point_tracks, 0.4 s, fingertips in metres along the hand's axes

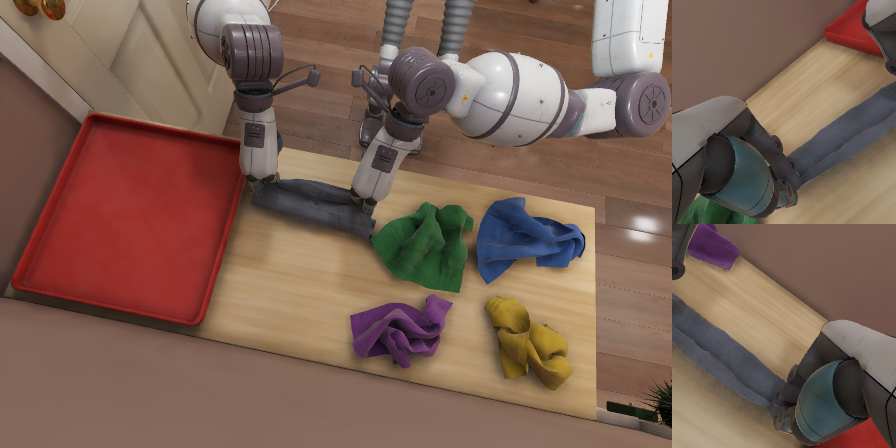R -134 -97 768, -3 28 96, -14 95 -28, 0, tips 18 51 153, 30 59 153, 6 61 154. L 59 -58 746, -3 28 96, 36 -89 28, 0, tips 22 -50 154, 34 -63 155, 7 -61 155. Base. Camera 765, 3 -29 -96
0: (260.9, 148.9, 0.653)
1: (271.0, 171.9, 0.771)
2: (269.2, 180.7, 0.765)
3 thumb: (0.018, 0.051, 0.153)
4 index: (0.030, 0.059, 0.153)
5 middle: (0.006, 0.061, 0.154)
10: (372.4, 168.8, 0.631)
11: (366.2, 189.7, 0.749)
12: (362.9, 198.3, 0.743)
13 thumb: (0.022, -0.050, 0.154)
14 index: (0.034, -0.063, 0.155)
15 middle: (0.007, -0.061, 0.155)
base: (0.000, 0.000, 0.000)

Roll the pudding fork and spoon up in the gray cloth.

0: (263.2, 149.9, 0.667)
1: (272.8, 172.2, 0.785)
2: (271.1, 180.9, 0.780)
3 thumb: (0.024, 0.077, 0.142)
4 index: (0.028, 0.044, 0.147)
5 middle: (0.007, 0.053, 0.150)
10: (372.4, 169.4, 0.653)
11: (366.4, 189.6, 0.771)
12: (363.2, 198.0, 0.766)
13 thumb: (0.025, -0.079, 0.142)
14 index: (0.029, -0.046, 0.147)
15 middle: (0.007, -0.052, 0.150)
